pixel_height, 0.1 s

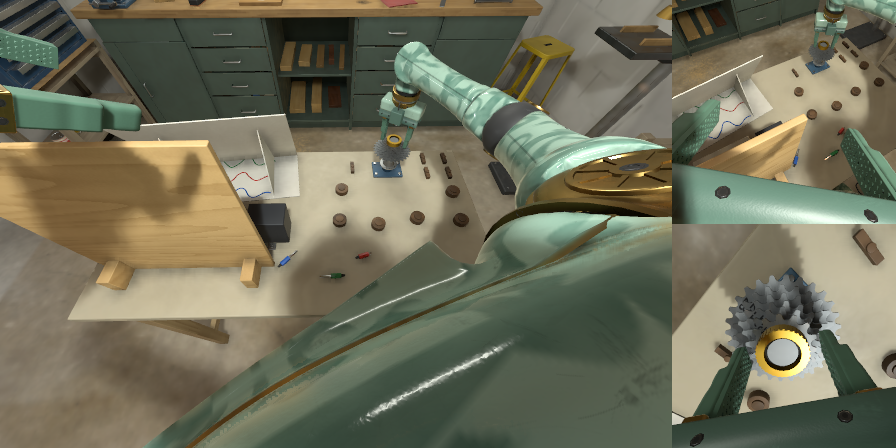R 178 488 608, 0 100 0, 85 0 -52, 62. L -227 115 218, 38 61 69, 80 15 -58, 110. Base. Camera 621, 0 85 53, 100 0 0

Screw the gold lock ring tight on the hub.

R394138134500444500500 L077082506 B500500500
